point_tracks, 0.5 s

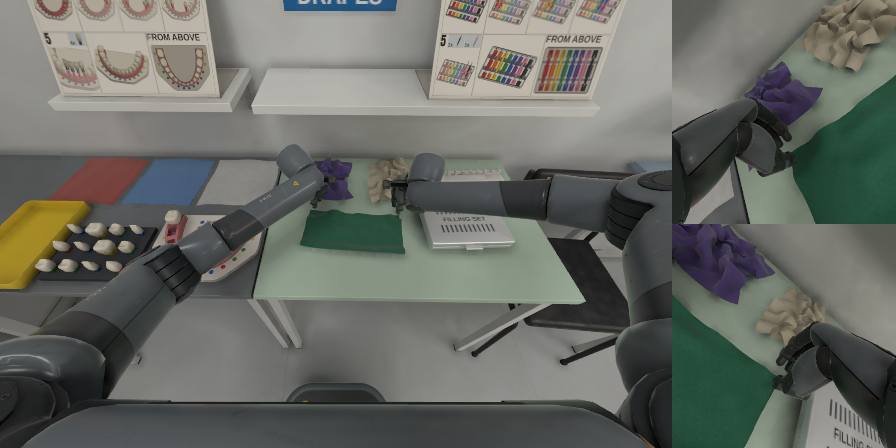R 197 -56 783, 0 72 69, 3 -69 72, 15, tips 17 31 123, 25 63 124, 6 63 124, -13 40 66. L -65 -75 794, 0 72 69, -16 68 -71, 17, tips 17 -30 124, 25 -64 124, 6 -63 124, -13 -40 67. Base. Head 0 52. Camera 1420, 0 -61 -79
0: (404.2, 173.2, 0.700)
1: (397.7, 209.2, 0.771)
2: (395.9, 202.2, 0.796)
3: (0.017, 0.031, 0.123)
4: (0.025, 0.063, 0.124)
5: (0.006, 0.063, 0.124)
6: (-0.013, 0.040, 0.066)
10: (312.7, 167.2, 0.711)
11: (313.6, 203.3, 0.781)
12: (316.0, 196.3, 0.807)
13: (0.017, -0.030, 0.124)
14: (0.025, -0.064, 0.124)
15: (0.006, -0.063, 0.124)
16: (-0.013, -0.040, 0.067)
base: (0.000, 0.000, 0.000)
head: (0.001, 0.909)

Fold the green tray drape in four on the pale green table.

0: (406.4, 166.2, 0.676)
1: (400.2, 206.7, 0.738)
2: (397.0, 194.6, 0.781)
3: (0.017, 0.019, 0.123)
4: (0.026, 0.075, 0.124)
5: (0.006, 0.075, 0.124)
10: (311.6, 160.1, 0.686)
11: (311.8, 200.4, 0.748)
12: (316.0, 188.9, 0.790)
13: (0.017, -0.018, 0.124)
14: (0.026, -0.075, 0.124)
15: (0.006, -0.075, 0.124)
16: (-0.013, -0.040, 0.066)
